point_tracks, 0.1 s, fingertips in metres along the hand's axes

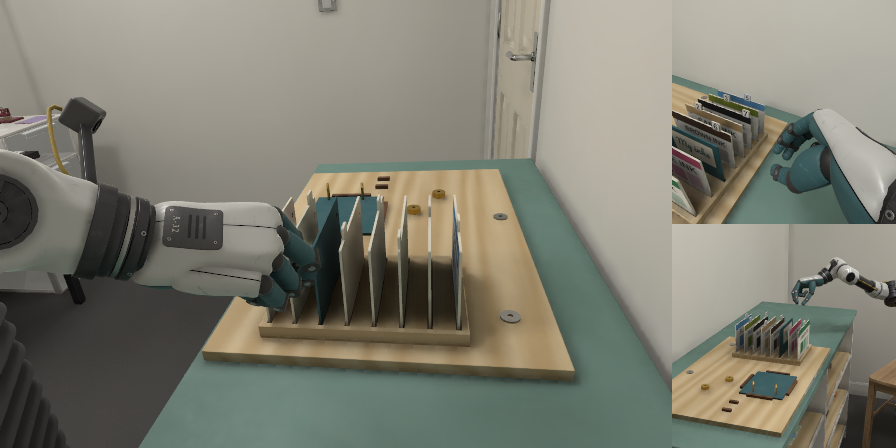R -52 48 440, 31 50 81, 94 -26 -20, 12, tips 15 33 125, 24 60 126, 6 60 126, -10 40 66, -22 39 59. Base. Camera 404, -9 -90 -43
0: (210.2, 207.1, 0.343)
1: (262.4, 279.7, 0.444)
2: (294.1, 271.4, 0.437)
3 thumb: (0.015, 0.033, 0.125)
4 index: (0.024, 0.060, 0.126)
5 middle: (0.006, 0.060, 0.126)
6 ring: (-0.010, 0.040, 0.066)
7 little: (-0.022, 0.039, 0.059)
base: (0.000, 0.000, 0.000)

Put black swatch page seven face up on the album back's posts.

0: (218.1, 239.7, 0.354)
1: (267.5, 303.1, 0.455)
2: (298.3, 295.4, 0.448)
7 little: (-0.021, 0.040, 0.059)
